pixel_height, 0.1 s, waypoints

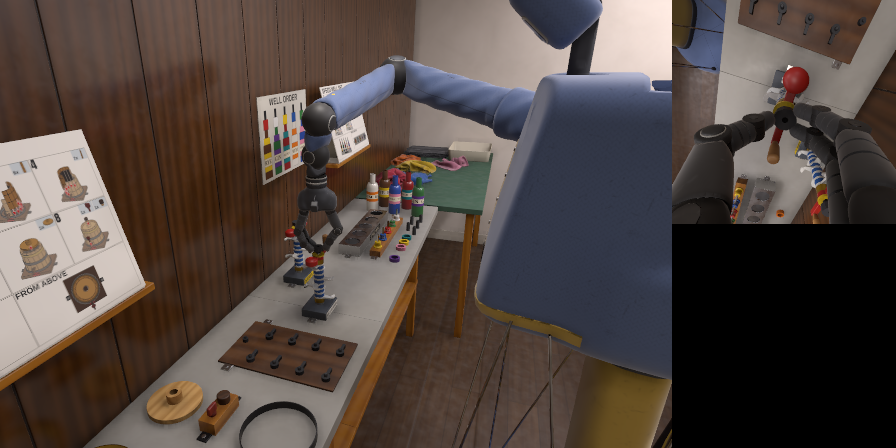R -58 511 1153, 0 100 0, -99 0 12, 20, tips 0 -23 176, 15 21 177, -15 19 178. Base. Camera 736, 0 36 93, 100 1 0

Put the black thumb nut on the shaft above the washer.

R317243225500505500498t500499500i500501500m500501500 B500500500
